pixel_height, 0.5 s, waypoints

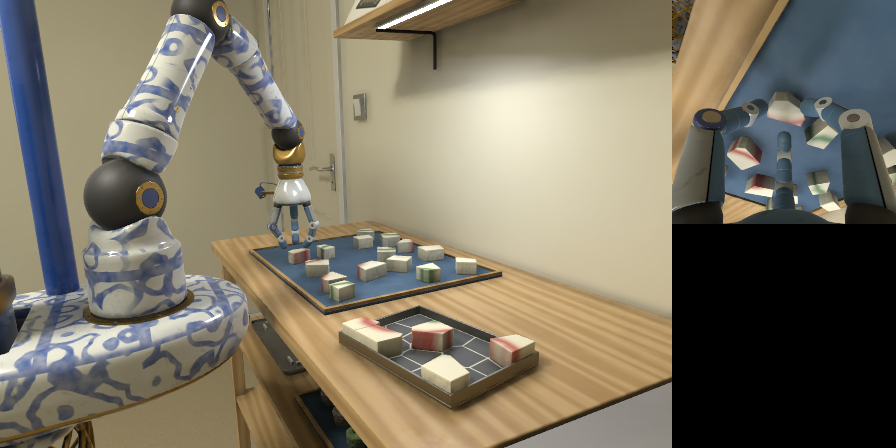R -108 252 1084, 0 100 -1, 84 0 55, 41, tips 0 -28 147, 25 14 147, -25 14 147. Base. Camera 310, -1 19 98, 100 4 0

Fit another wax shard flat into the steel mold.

R295248039500500500501i500500500m500500500 B500500500
